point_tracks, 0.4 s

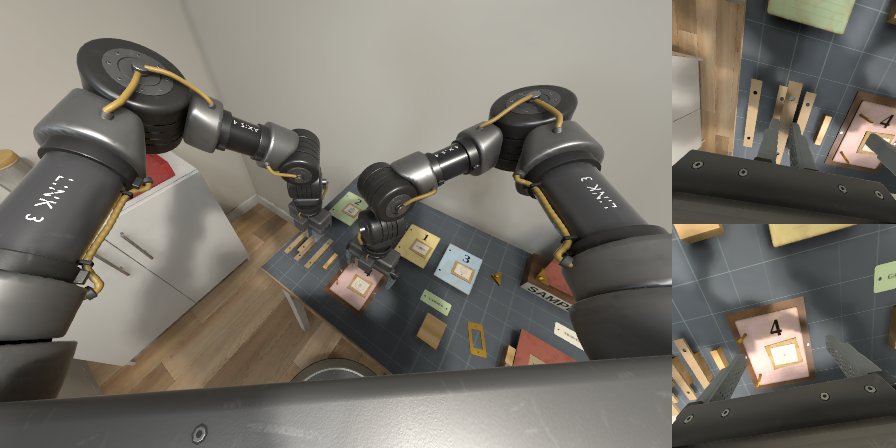R 89 128 604, 0 62 79, 80 47 -37, 110. L -68 34 665, 0 61 79, 80 48 -37, 15. Base. Camera 610, 0 -62 -79
0: (374.1, 246.7, 0.509)
1: (348.2, 257.7, 0.628)
2: (389.5, 284.3, 0.579)
10: (308.3, 207.6, 0.571)
11: (316.6, 237.6, 0.659)
12: (307.6, 231.7, 0.672)
base: (0.000, 0.000, 0.000)

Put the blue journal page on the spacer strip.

0: (419.2, 241.7, 0.516)
1: (385.1, 253.6, 0.634)
2: (429.0, 279.6, 0.586)
10: (322.0, 218.6, 0.553)
11: (328.2, 247.7, 0.641)
12: (319.6, 242.1, 0.653)
